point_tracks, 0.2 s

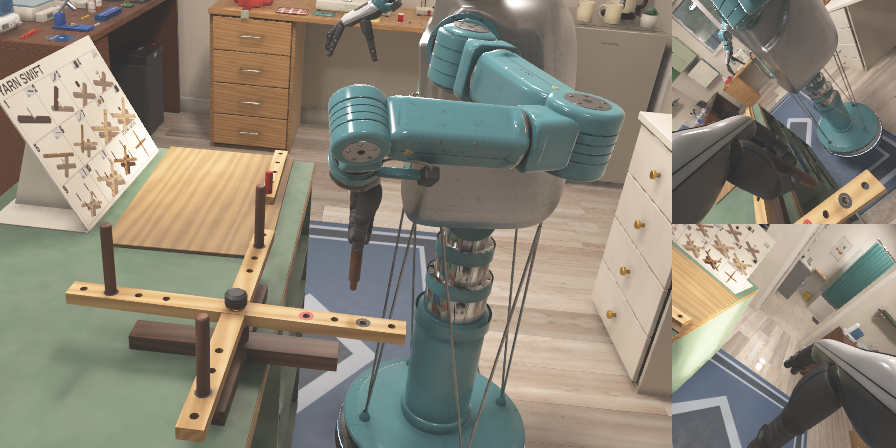R 42 -438 1783, -8 89 46, -98 -15 14, 96, tips 15 -12 123, 21 106 124, 4 106 125. L 31 20 937, -8 89 45, -6 45 -89, 9, tips 15 -35 124, 24 -58 125, 7 -59 125. Base. Camera 1436, 8 -89 -46
0: (355.3, 5.3, 1.728)
1: (373.3, 55.9, 1.775)
2: (329.2, 50.5, 1.791)
3: (0.015, -0.012, 0.123)
4: (0.021, 0.106, 0.124)
5: (0.004, 0.106, 0.125)
10: (366.7, 155.2, 0.883)
11: (357.4, 242.7, 0.925)
12: (358.0, 232.9, 0.950)
13: (0.015, -0.035, 0.124)
14: (0.024, -0.058, 0.125)
15: (0.007, -0.059, 0.125)
base: (0.000, 0.000, 0.000)

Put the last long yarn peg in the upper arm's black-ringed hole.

0: (355.3, 5.4, 1.728)
1: (373.3, 56.0, 1.775)
2: (329.2, 50.6, 1.791)
10: (375.3, 164.4, 0.858)
11: (365.7, 252.7, 0.902)
12: (366.0, 245.5, 0.920)
13: (0.015, -0.042, 0.122)
14: (0.023, -0.054, 0.124)
15: (0.007, -0.055, 0.123)
